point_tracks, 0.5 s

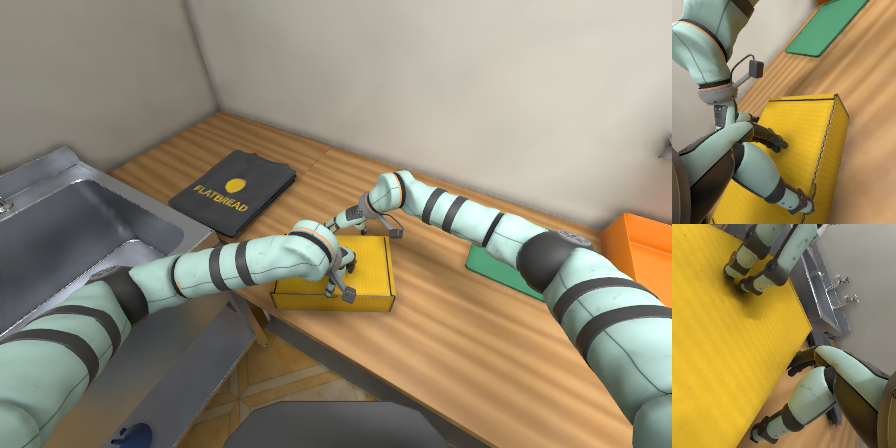R 28 24 707, 0 44 90, -100 5 -2, 75, tips 12 -4 104, 18 84 105, 4 83 105. L 9 120 573, -7 73 68, -52 55 -65, 67, tips 11 0 105, 18 -77 106, 4 -82 106. Base. Head 0 45. Camera 1432, 0 -66 -75
0: (347.6, 210.3, 0.599)
1: (363.6, 231.3, 0.708)
2: (327.7, 233.2, 0.706)
3: (0.012, -0.004, 0.104)
4: (0.018, 0.084, 0.105)
5: (0.004, 0.083, 0.105)
10: (344.0, 240.3, 0.492)
11: (328.1, 293.7, 0.545)
12: (349.0, 265.5, 0.601)
13: (0.011, 0.000, 0.105)
14: (0.018, -0.077, 0.106)
15: (0.004, -0.082, 0.106)
base: (0.000, 0.000, 0.000)
head: (0.001, 0.785)

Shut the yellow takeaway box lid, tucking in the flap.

0: (347.5, 210.3, 0.599)
1: (363.6, 231.3, 0.708)
2: (327.8, 233.2, 0.706)
4: (0.018, 0.083, 0.104)
5: (0.004, 0.082, 0.105)
10: (344.7, 241.7, 0.499)
11: (327.3, 296.1, 0.547)
12: (349.3, 266.9, 0.609)
13: (0.013, 0.004, 0.105)
14: (0.018, -0.082, 0.105)
15: (0.003, -0.080, 0.106)
